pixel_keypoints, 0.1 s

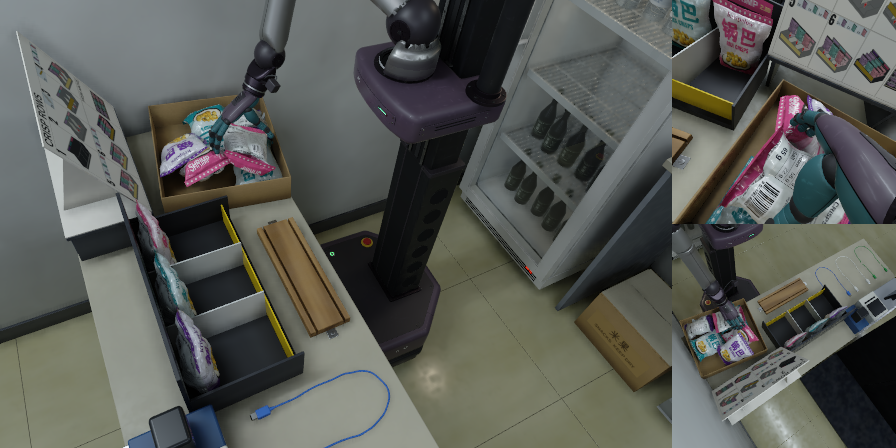R -239 -208 1343, 10 79 60, -92 30 -23, 96, tips 15 -26 115, 21 120 115, 4 121 116, -13 121 113, -28 116 93. Base. Camera 1896, 8 -63 -77

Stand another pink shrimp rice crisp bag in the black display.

R398316500429371500386389500t500500500m500499500r500501500l500501500
